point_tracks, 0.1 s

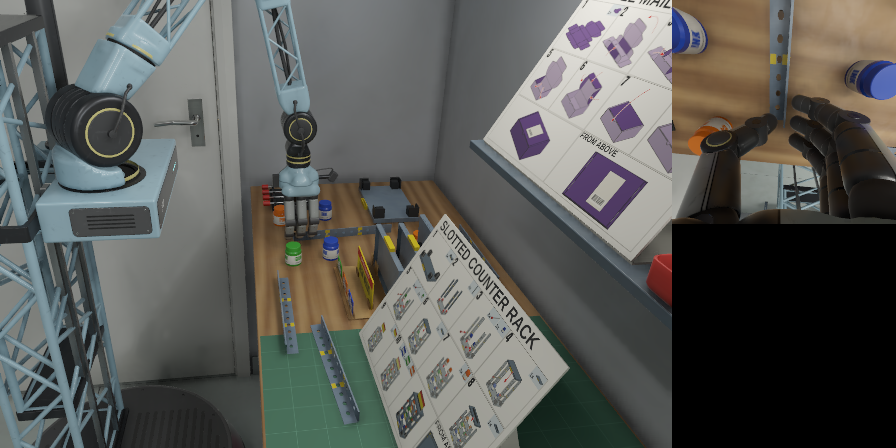R -99 9 1452, -3 89 45, 24 45 -86, 16, tips 0 -21 176, 30 18 178, 0 18 178, -30 19 178. Base. Camera 1509, 3 -89 -45
0: (297.3, 184.1, 1.398)
1: (295.9, 223.4, 1.468)
2: (298.5, 229.7, 1.436)
3: (0.000, -0.021, 0.176)
4: (0.030, 0.018, 0.178)
5: (0.000, 0.018, 0.178)
6: (-0.030, 0.019, 0.178)
base: (0.000, 0.000, 0.000)

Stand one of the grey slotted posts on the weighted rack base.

0: (297.2, 188.1, 1.402)
1: (295.8, 227.0, 1.472)
2: (298.4, 233.3, 1.441)
4: (0.030, 0.019, 0.178)
5: (0.000, 0.019, 0.178)
